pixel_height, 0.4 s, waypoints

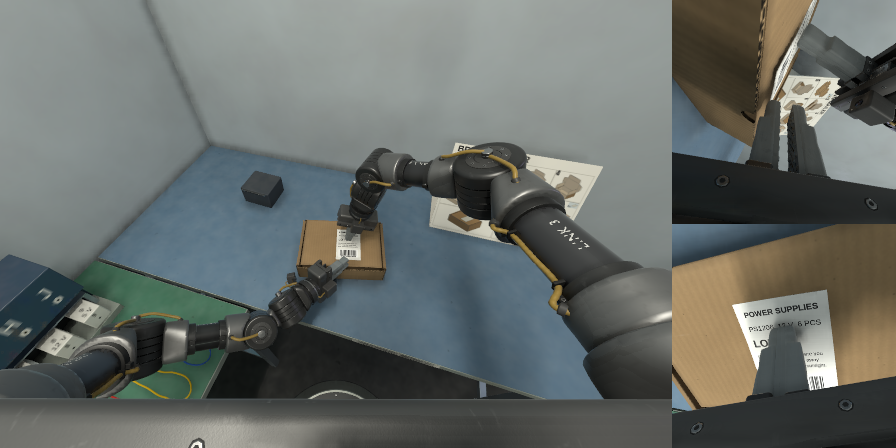R 42 665 472, -21 98 1, 98 21 -4, 0. L 22 658 370, 68 19 71, 1 -97 24, 9. Base. Head 0 52. Camera 753, 0 79 62, 100 0 0

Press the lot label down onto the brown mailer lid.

R348236082500500500502 L327276121500500500501 B500500500
